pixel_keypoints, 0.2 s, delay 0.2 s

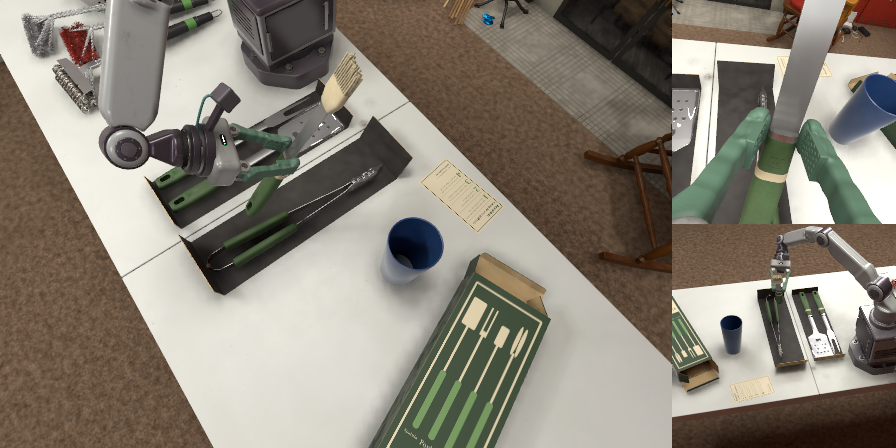R -80 -107 567, 79 -7 61, 34 87 -35, 25. Camera 1465, 3 -38 -93

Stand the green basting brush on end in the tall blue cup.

R394372411488370326489388338
